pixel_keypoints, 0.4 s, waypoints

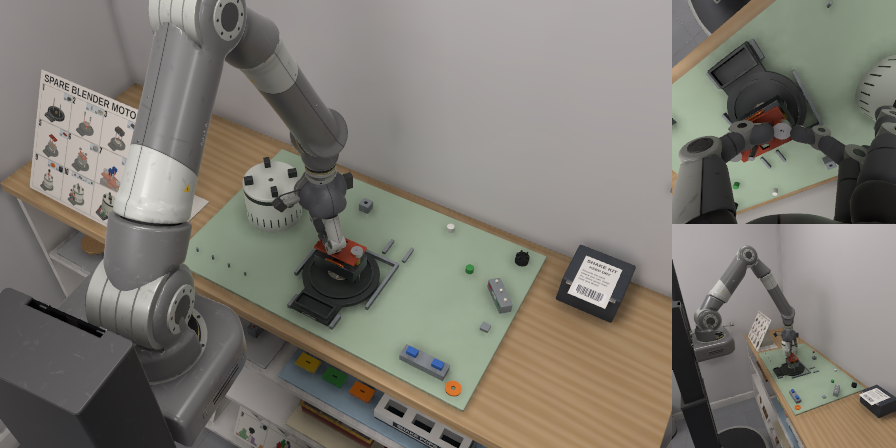R -25 27 1453, 2 69 73, -41 -66 63, 19, tips 0 -24 157, 30 119 162, 0 18 159, -30 117 163. Base. Camera 1197, -2 -68 -73

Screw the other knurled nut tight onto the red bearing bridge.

R485456500485523504490511497t500508496i500487509m500488494r500492506 B500500500
